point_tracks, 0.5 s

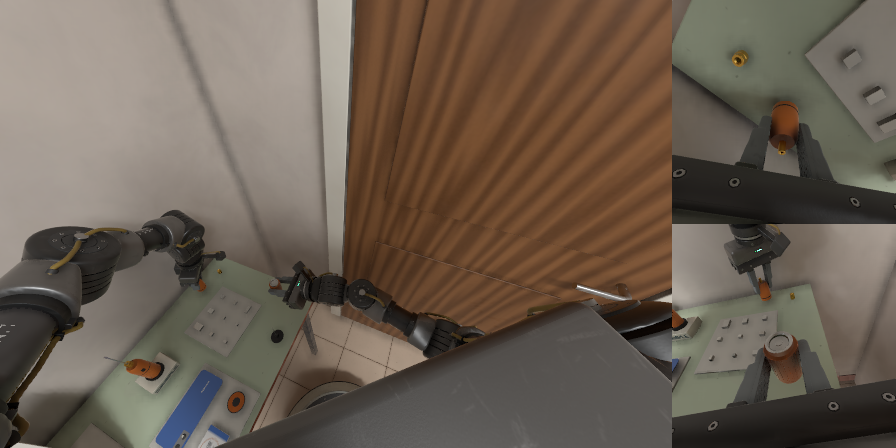R -190 197 711, -87 7 48, 29 -71 64, 31. L -483 203 782, -26 67 69, 19 74 -65, 29. Base. Camera 774, 0 -66 -75
0: (305.7, 287.6, 0.653)
1: (271.2, 292.3, 0.695)
2: (278.7, 278.0, 0.727)
10: (190.2, 262.1, 0.699)
11: (195.0, 287.6, 0.766)
12: (198.0, 274.9, 0.797)
base: (0.000, 0.000, 0.000)

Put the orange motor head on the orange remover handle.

0: (305.6, 287.7, 0.652)
1: (273.5, 288.0, 0.704)
2: (276.5, 282.2, 0.717)
10: (194.1, 256.1, 0.655)
11: (206.8, 281.6, 0.730)
12: (203.4, 278.1, 0.738)
